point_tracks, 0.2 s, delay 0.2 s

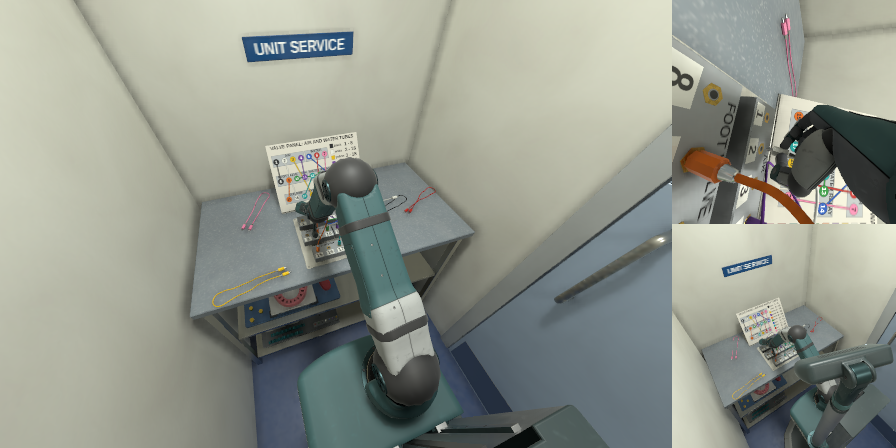R -108 -56 988, 29 3 96, -90 -33 28, 1, tips 17 34 106, 19 56 109, 6 44 65. Base. Head -19 47. Camera 740, 0 -68 -73
0: (298.4, 207.7, 0.873)
1: (312.6, 211.1, 0.985)
2: (308.5, 209.6, 0.991)
3: (0.017, 0.034, 0.106)
4: (0.019, 0.056, 0.109)
5: (0.006, 0.044, 0.065)
base: (0.000, 0.000, 0.000)
head: (-0.327, 0.820)

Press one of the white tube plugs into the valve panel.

0: (299.1, 209.1, 0.867)
1: (313.3, 212.4, 0.979)
2: (309.3, 210.9, 0.984)
3: (0.017, 0.039, 0.104)
4: (0.019, 0.052, 0.107)
5: (0.006, 0.044, 0.066)
